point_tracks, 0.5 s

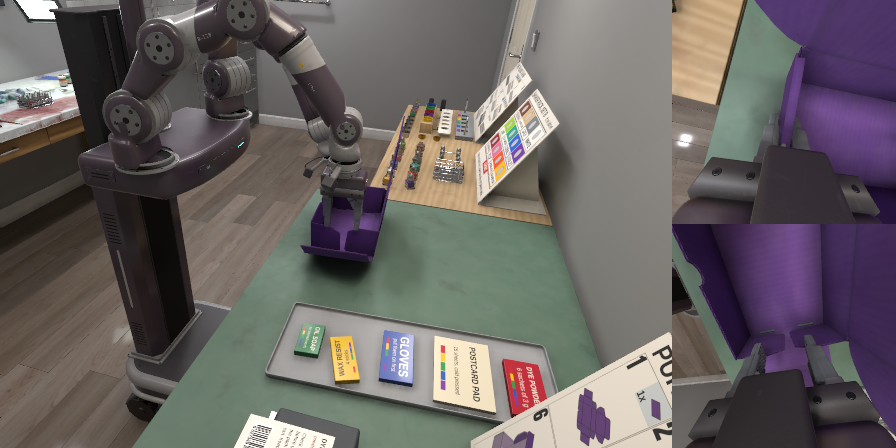R 14 -6 971, -3 86 51, 98 12 -15, 57. L 58 -62 1180, 41 83 38, -18 48 -86, 16. Base. Camera 574, 5 -86 -51
0: (343.5, 172.0, 0.910)
1: (324.8, 218.3, 0.976)
2: (357.8, 222.4, 0.965)
10: (338.2, 162.6, 1.134)
11: (354.9, 203.6, 1.164)
12: (356.7, 197.9, 1.195)
base: (0.000, 0.000, 0.000)

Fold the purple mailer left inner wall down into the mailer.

0: (343.3, 174.7, 0.912)
1: (324.5, 220.5, 0.979)
2: (357.6, 224.8, 0.968)
10: (338.5, 163.1, 1.131)
11: (354.9, 205.4, 1.156)
12: (357.4, 197.1, 1.199)
